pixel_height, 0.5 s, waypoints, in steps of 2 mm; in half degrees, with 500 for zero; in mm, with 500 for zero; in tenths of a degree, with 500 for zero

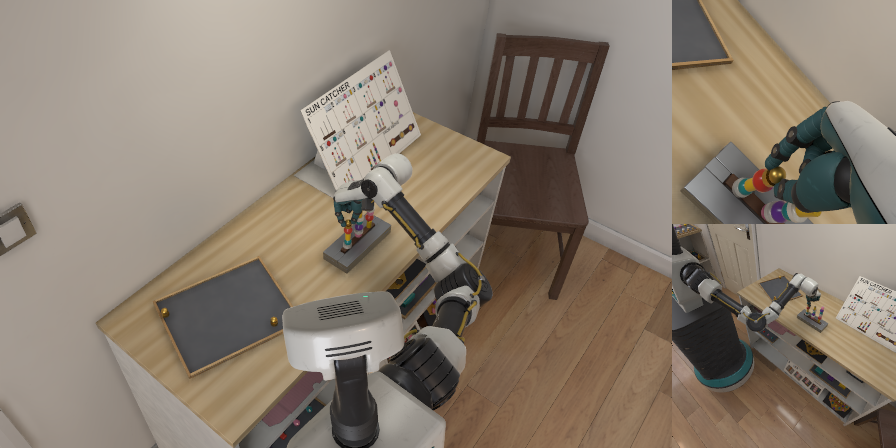R 35 1126 1102, 0 100 0, -90 0 43, 0, tips 6 37 125, 25 55 126, 6 44 70, -10 40 62, -21 40 57. Base. Camera 2063, 0 72 70, 100 0 0

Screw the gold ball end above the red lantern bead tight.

R348220468500500500501t512506497i493493497m500500500r500500500l500500500 B500500500
